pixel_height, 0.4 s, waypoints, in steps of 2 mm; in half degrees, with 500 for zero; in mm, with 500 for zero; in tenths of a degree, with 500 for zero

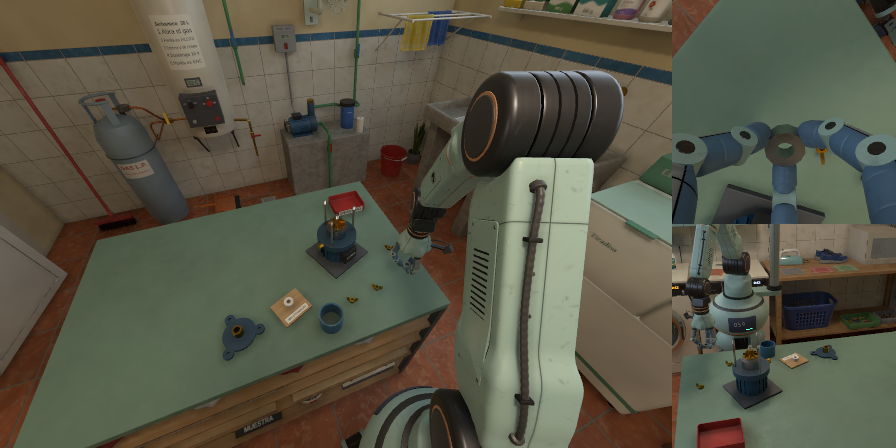R 223 642 455, 0 100 -1, -79 0 -61, 21, tips 0 -18 146, 17 9 147, -15 9 146. Base. Camera 1573, 0 71 70, 100 0 0

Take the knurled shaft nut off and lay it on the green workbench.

R403280422500503500485t500511495i483490491m515494493
